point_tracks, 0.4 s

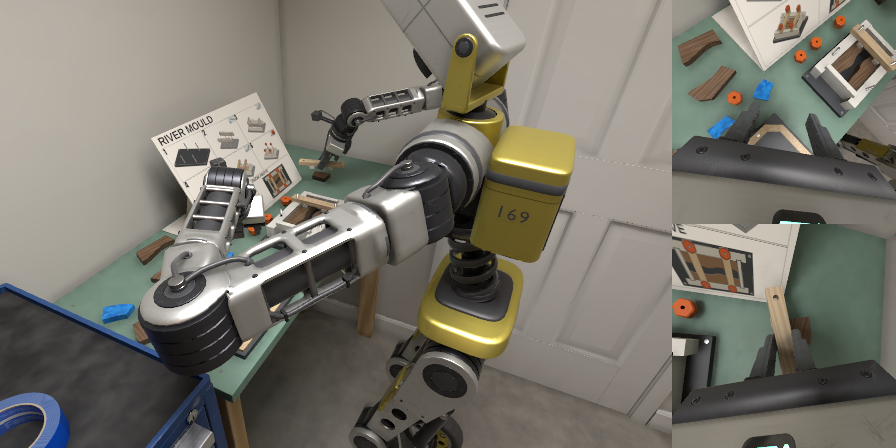R -44 -192 1249, -44 54 72, 13 -75 64, 23. L -202 13 837, -13 35 93, 98 -9 17, 65. Base. Camera 614, 2 -83 -55
0: (338.3, 134.2, 1.163)
1: (319.9, 165.7, 1.236)
2: (322.0, 156.6, 1.263)
10: (231.4, 207.1, 0.726)
11: (258.2, 227.7, 0.845)
12: (216.5, 231.3, 0.830)
base: (0.000, 0.000, 0.000)

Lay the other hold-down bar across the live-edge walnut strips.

0: (333.3, 143.9, 1.069)
1: (315.8, 174.0, 1.153)
2: (317.6, 169.5, 1.166)
